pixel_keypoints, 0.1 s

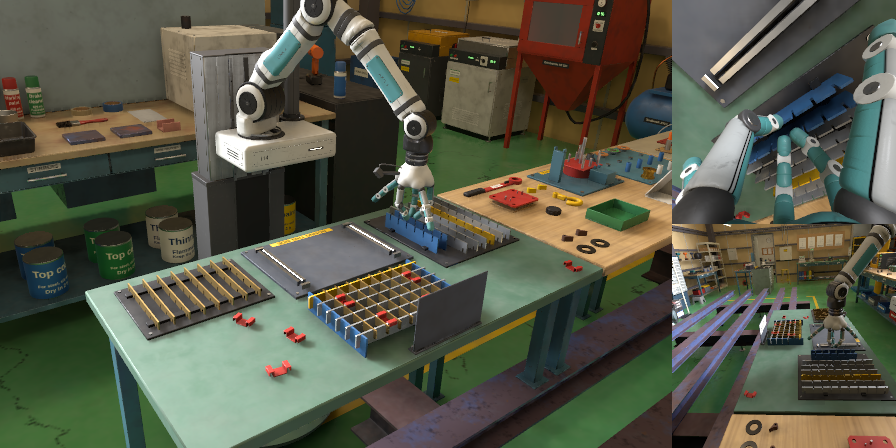R 207 -27 1592, -4 91 41, 81 -22 55, 15, tips 0 -16 147, 112 -37 129, 9 13 147, -9 13 147, -112 -37 129. Base. Camera 703, 3 -91 -41

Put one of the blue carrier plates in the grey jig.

R580429502570492500582487503t500500500i500500500m500501500r500500500l500500500
